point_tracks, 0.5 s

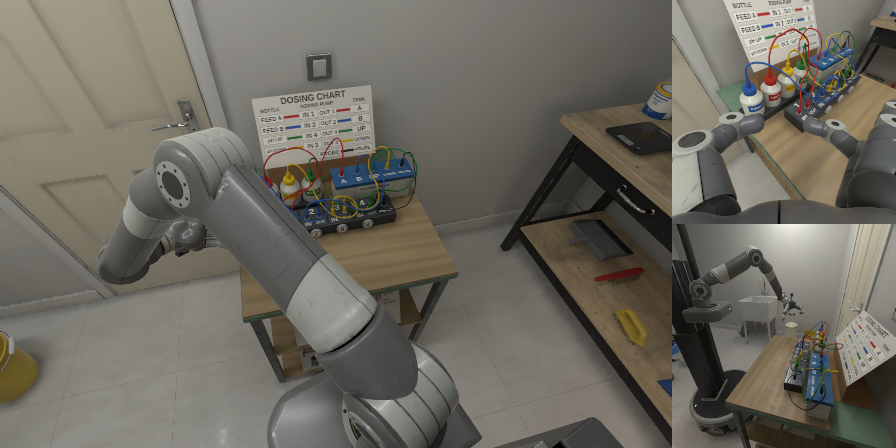R -311 -30 903, 47 -38 80, 86 40 -32, 48, tips 0 -37 159, 30 125 157, 0 34 160, -30 124 157. Base. Head -28 50. Camera 1664, 0 -64 -77
0: (185.9, 229.0, 0.807)
1: (213.1, 207.2, 0.914)
2: (231.6, 216.8, 0.892)
3: (0.000, -0.037, 0.159)
4: (0.030, 0.125, 0.157)
5: (0.000, 0.034, 0.160)
6: (-0.030, 0.124, 0.157)
base: (0.000, 0.000, 0.000)
head: (-0.481, 0.878)

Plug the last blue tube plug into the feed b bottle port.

0: (184.6, 229.9, 0.801)
1: (212.9, 209.5, 0.909)
2: (231.1, 219.3, 0.886)
3: (0.000, -0.036, 0.158)
5: (0.000, 0.035, 0.160)
